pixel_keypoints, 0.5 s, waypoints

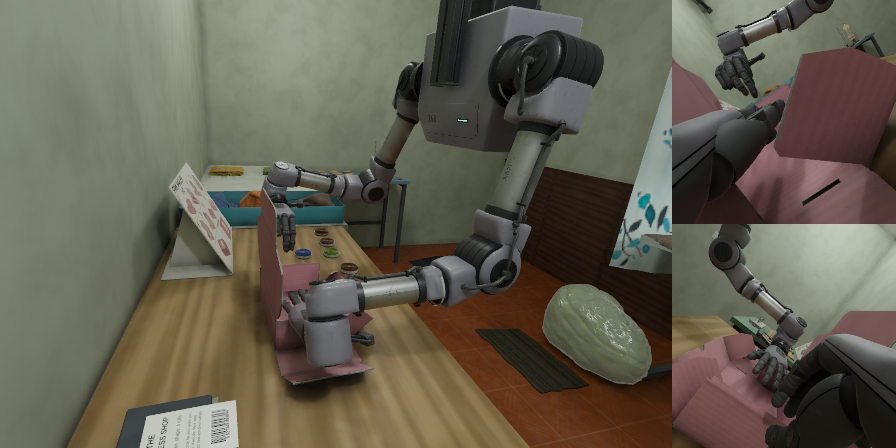R -132 62 973, 10 98 -20, 29 -22 -93, 16, tips 14 33 124, 22 65 126, 5 64 126, -12 41 60, -27 39 54. L -49 247 779, -13 69 71, 25 71 -66, 29, tips 55 -104 74, 30 -143 97, 5 -153 102, -20 -145 97, -44 -122 85. Base. Camera 1256, 6 -95 -31

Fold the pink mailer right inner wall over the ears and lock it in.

R449456500448519531453518503t501483500i501512500m500513499r500499506l500499505 L482626502481686501476650506i500500499r500500500l500500500 B500500500
